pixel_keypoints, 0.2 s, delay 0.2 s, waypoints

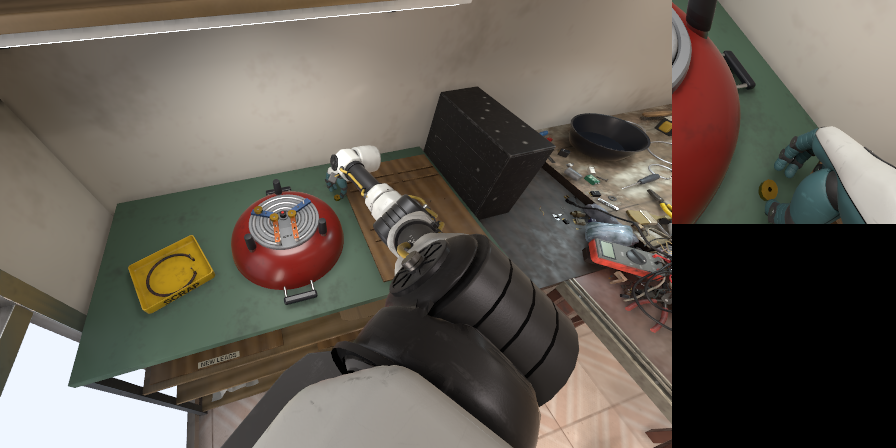R 5 -115 979, 0 62 78, -63 -61 49, 32, tips 15 24 125, 24 71 125, 6 71 125, -10 40 66, -21 39 59. Base. Head -51 51. Camera 732, 0 -63 -78

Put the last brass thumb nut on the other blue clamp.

R501415517506462513495447517t500500500i500501500m500500500r500500500l500500500 B500500500
